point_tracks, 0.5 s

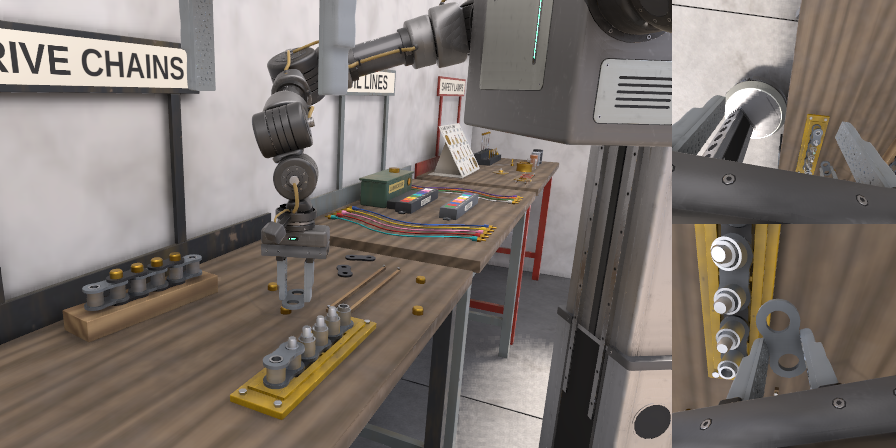R -71 122 913, -3 97 25, -99 -5 9, 32. L -52 -104 362, -2 97 25, -83 -16 53, 110. Base. Camera 440, 3 -97 -25
0: (295.1, 226.2, 0.883)
1: (309.2, 293.1, 0.911)
2: (279.8, 291.2, 0.916)
10: (258.1, -121.6, 0.331)
11: (196.2, 73.4, 0.396)
12: (338.3, 75.0, 0.327)
base: (0.000, 0.000, 0.000)

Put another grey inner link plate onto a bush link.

0: (312.2, 232.9, 0.824)
1: (316.3, 304.4, 0.850)
2: (305.4, 302.0, 0.858)
10: (258.7, -121.8, 0.332)
11: (196.7, 73.0, 0.397)
12: (338.7, 74.5, 0.328)
